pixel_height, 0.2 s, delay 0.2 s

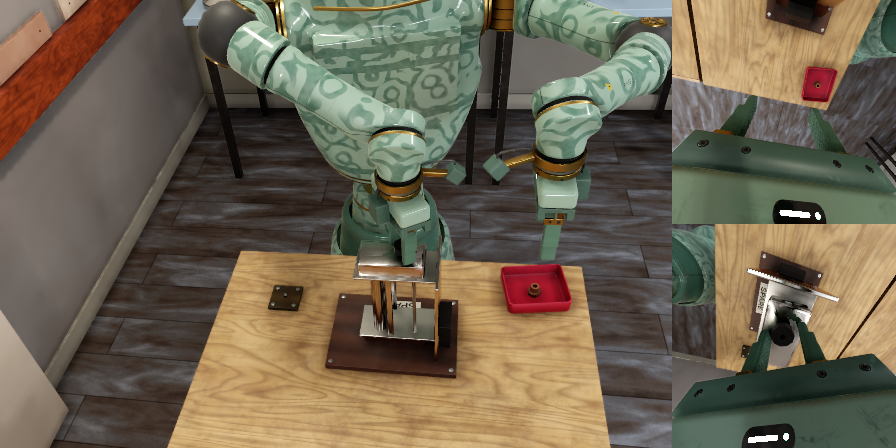R 37 724 735, 1 100 0, 35 0 -94, 38. L 247 679 699, 0 100 -1, 16 1 99, 72. Camera 955, -6 67 74, 100 10 0

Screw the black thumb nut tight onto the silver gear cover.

R401246231499399499500 L545232276
